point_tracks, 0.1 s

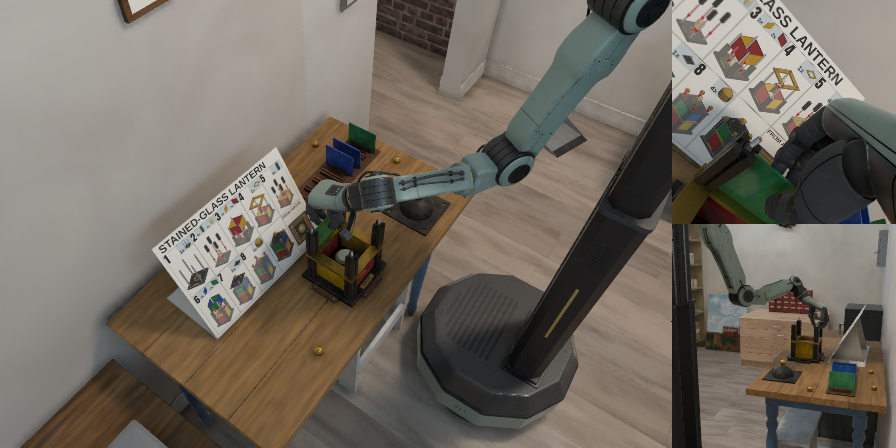R -26 -8 1401, -1 47 88, -81 -52 27, 14, tips 19 40 149, 30 73 150, 8 73 150, -14 48 77. Base. Camera 1285, 1 -61 -79
0: (324.5, 195.8, 1.295)
1: (330.3, 223.5, 1.396)
2: (319.5, 216.6, 1.405)
3: (0.019, 0.040, 0.149)
4: (0.030, 0.073, 0.150)
5: (0.008, 0.073, 0.150)
6: (-0.014, 0.048, 0.077)
base: (0.000, 0.000, 0.000)

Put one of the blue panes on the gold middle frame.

0: (324.5, 195.9, 1.295)
1: (330.4, 223.6, 1.396)
2: (319.5, 216.6, 1.405)
4: (0.031, 0.073, 0.150)
6: (-0.014, 0.048, 0.080)
